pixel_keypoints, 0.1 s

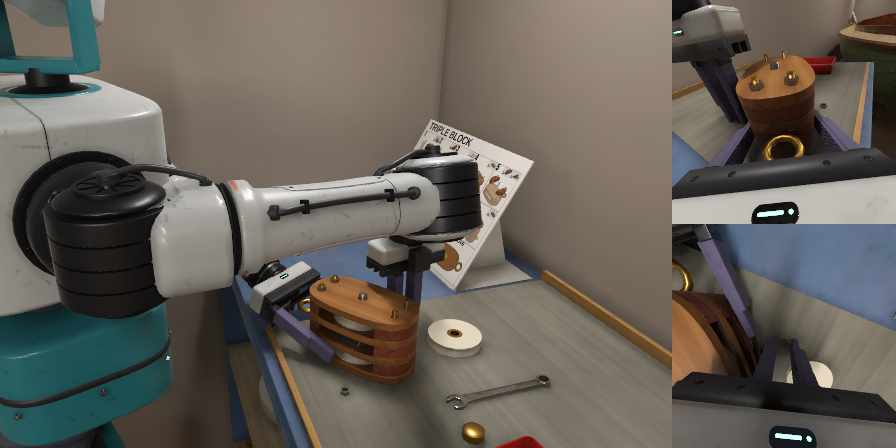R 115 176 962, -1 93 37, 86 -18 48, 23. L 19 188 912, 76 51 -40, -60 30 -75, 98. Base. Camera 552, 1 -93 -38

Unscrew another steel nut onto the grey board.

R569532487556630489575621488 L458607500491689504528646496
